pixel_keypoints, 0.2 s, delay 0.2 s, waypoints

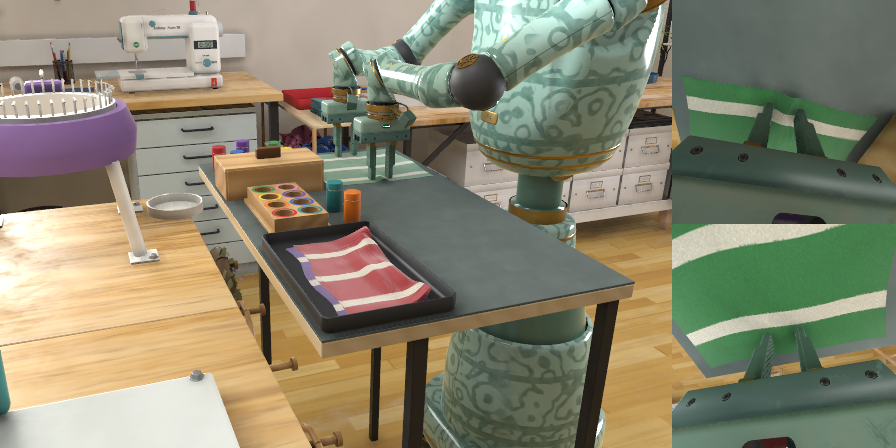R 24 -176 1632, -1 94 35, -93 12 -33, 29. L 95 -109 1458, -1 94 35, -94 12 -33, 29. Base. Camera 427, 1 -94 -35

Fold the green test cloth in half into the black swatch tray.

R510316501515390500503392502 L545342500535425501549423499 B500499500
